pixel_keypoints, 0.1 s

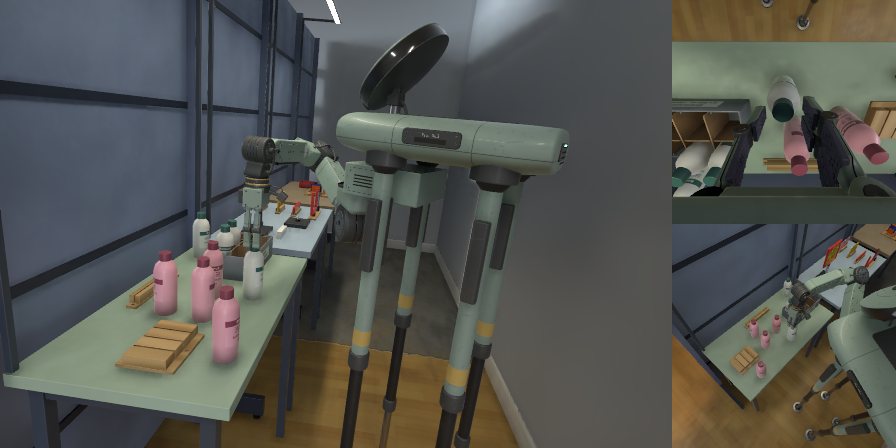R -227 40 1115, -9 96 25, -10 24 -97, 46. Base. Camera 517, 9 -96 -25

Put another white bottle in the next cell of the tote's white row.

R420464503421523493416530513 B500500500
